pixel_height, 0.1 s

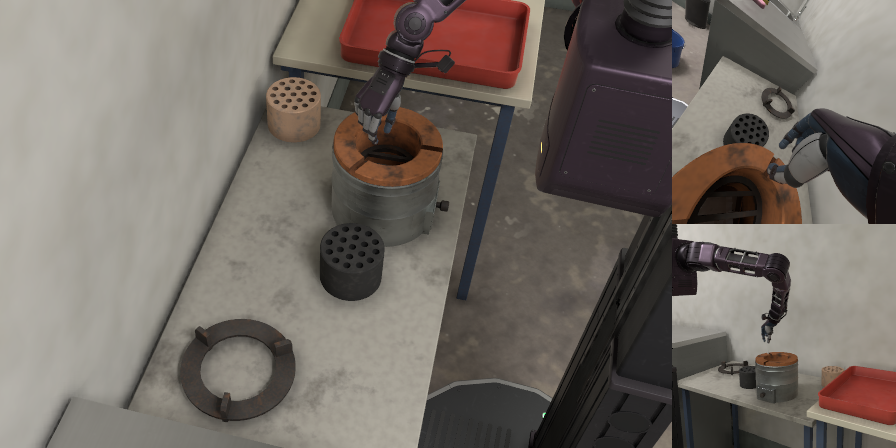R 102 977 1051, 2 100 -2, -63 0 -78, 13, tips 13 21 104, 13 57 104, 5 37 62, -8 34 55, -18 33 49. Base. Camera 1243, 2 76 65, 100 -2 0

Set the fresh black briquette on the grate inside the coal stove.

R374149253501515501507t500496501i499505500m500500501r500500501l500501501 B500500500
